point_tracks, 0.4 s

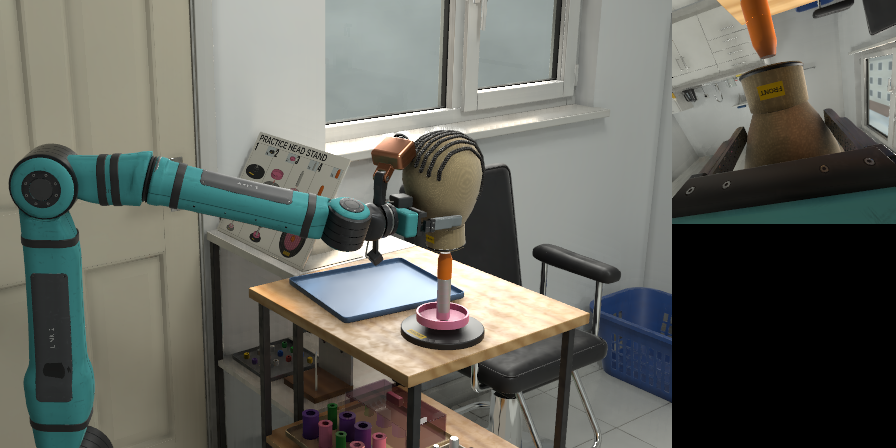R 202 -21 1917, 82 -10 56, -57 -26 78, 106. Camera 817, 0 -95 -30
0: (388.2, 218.1, 1.849)
1: (456.4, 220.4, 1.867)
2: (415.5, 204.8, 1.966)

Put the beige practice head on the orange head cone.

0: (391.7, 221.0, 1.855)
1: (457.1, 227.2, 1.881)
2: (418.9, 212.6, 1.972)
